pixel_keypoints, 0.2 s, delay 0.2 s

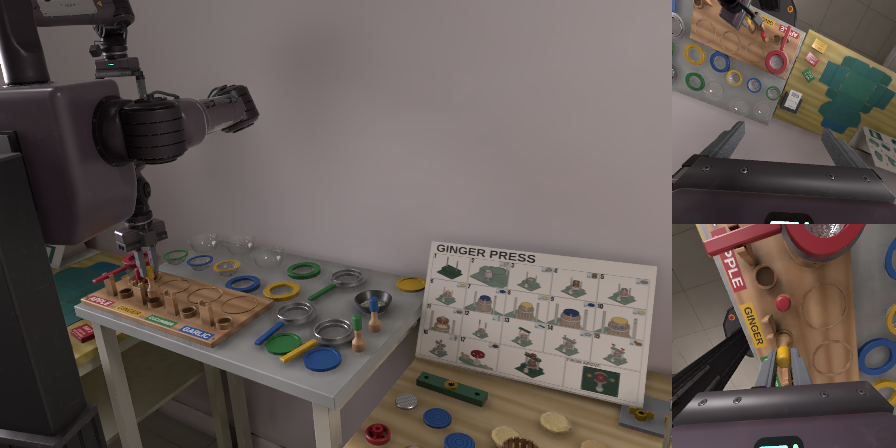R -470 117 1338, 7 94 33, 68 -29 68, 19. L -590 -337 1487, 7 94 34, -97 -2 26, 110. Base. Camera 636, -7 -94 -33

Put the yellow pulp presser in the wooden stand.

R305501500310571503319565497 L281252500 B500500500
